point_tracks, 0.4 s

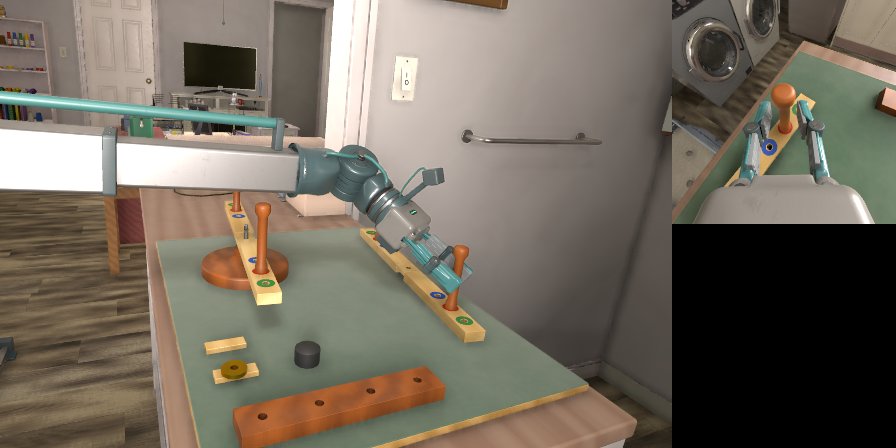R 177 76 691, 66 69 -29, -57 22 -79, 33. Camera 353, 7 -95 -31
0: (397.9, 218.5, 0.725)
1: (460.9, 269.2, 0.712)
2: (447.7, 280.2, 0.669)

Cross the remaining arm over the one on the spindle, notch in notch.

0: (387.1, 209.4, 0.733)
1: (448.8, 259.8, 0.720)
2: (434.8, 269.9, 0.678)
